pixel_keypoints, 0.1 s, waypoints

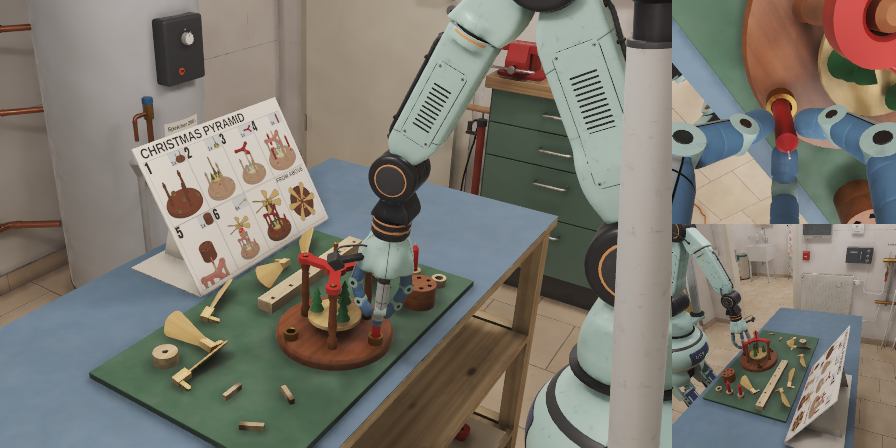R 67 143 1185, -10 87 49, 7 -48 87, 16, tips 0 -16 146, 14 8 146, -14 9 146. Base. Camera 738, 2 -90 -44

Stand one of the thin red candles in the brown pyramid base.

R549535499540642497540617502t500496500i503502500m497502500 B500500500
